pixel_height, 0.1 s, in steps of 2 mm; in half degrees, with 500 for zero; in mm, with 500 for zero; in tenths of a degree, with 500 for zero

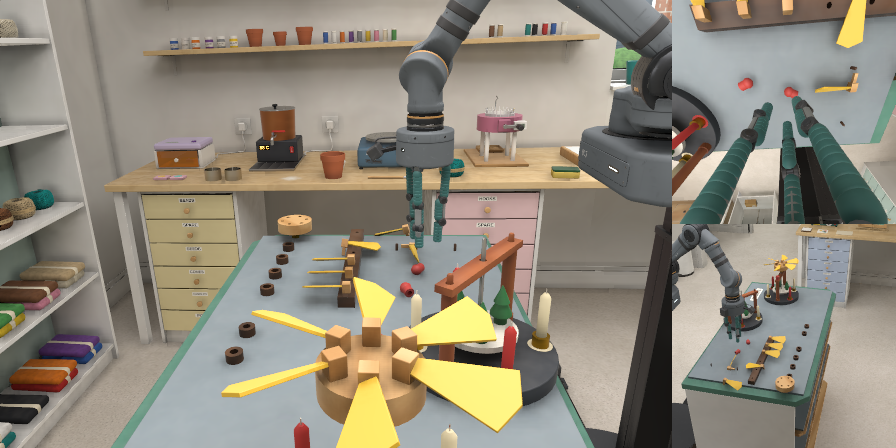R 152 338 882, 1 100 0, -54 1 84, 36. Base. Camera 1256, -1 33 94, 100 4 0

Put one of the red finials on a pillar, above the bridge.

R416246446500514501500 B500500500
